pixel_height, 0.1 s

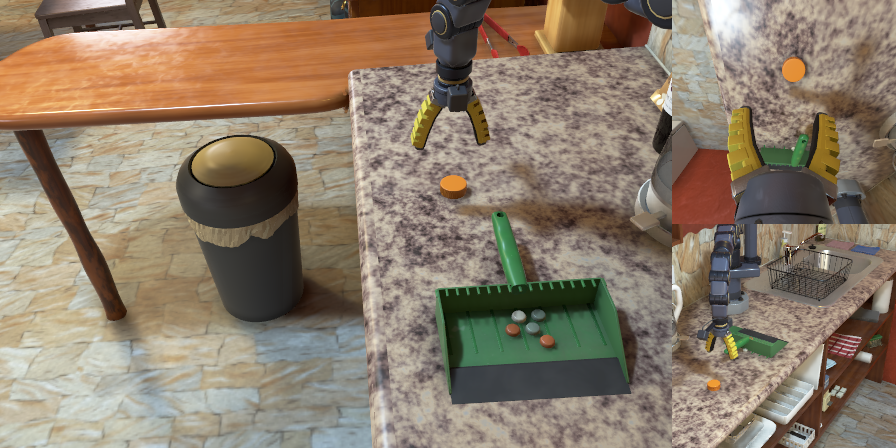R 118 514 740, 0 100 0, 100 0 3, 62. Camera 635, -5 67 74, 100 8 0

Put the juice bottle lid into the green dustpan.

R454143100500509500499
